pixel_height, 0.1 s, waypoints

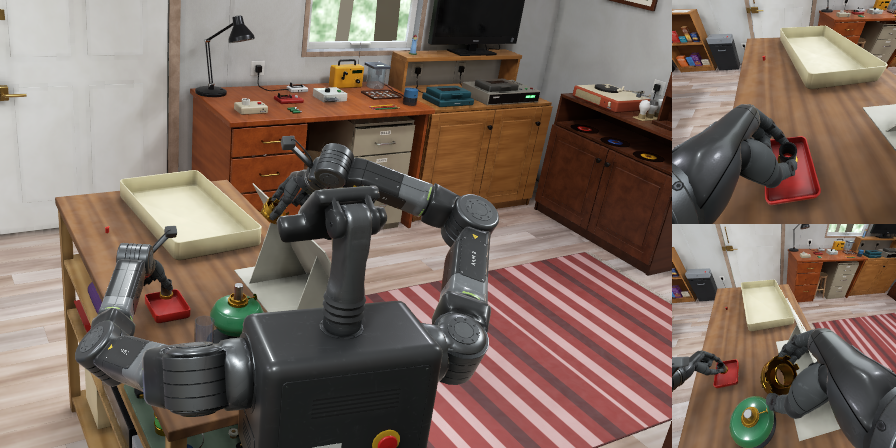R -65 696 1545, -54 84 1, 2 0 100, 50, tips 15 14 124, 24 79 125, 5 80 126, -10 43 56, -22 42 51. L -330 965 1631, 46 81 36, 62 0 -78, 11, tips 15 -28 124, 15 -64 125, 7 -45 63, -11 -43 56, -22 -42 51. Base. Camera 1049, 4 42 91, 99 -10 0

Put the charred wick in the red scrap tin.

R275207353500500500486t502524495i499487498m500489498r499500501l500500500 L164283081500500501489t501486496i502514496m500500500r500500500l501501501 B500500500
